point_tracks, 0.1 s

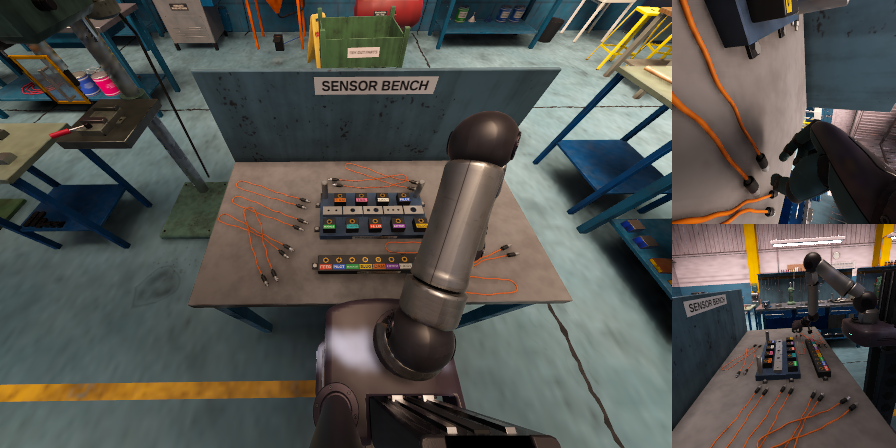R 512 60 816, 72 40 57, 4 -84 54, 10, tips 15 29 125, 15 64 125, 6 44 74, -10 40 66, -22 39 59. Base. Head 0 57. Camera 763, 0 -54 -84
0: (462.5, 226.7, 0.747)
1: (476.8, 243.1, 0.808)
2: (474.4, 235.9, 0.824)
3: (0.015, 0.029, 0.125)
4: (0.015, 0.064, 0.125)
5: (0.006, 0.044, 0.074)
6: (-0.010, 0.040, 0.066)
7: (-0.022, 0.039, 0.059)
base: (0.000, 0.000, 0.000)
head: (0.000, 1.000)

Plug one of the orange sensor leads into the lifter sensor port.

0: (461.3, 227.8, 0.754)
1: (475.1, 244.2, 0.815)
2: (472.7, 236.8, 0.831)
3: (0.015, 0.029, 0.124)
4: (0.015, 0.065, 0.125)
5: (0.006, 0.043, 0.074)
7: (-0.021, 0.039, 0.060)
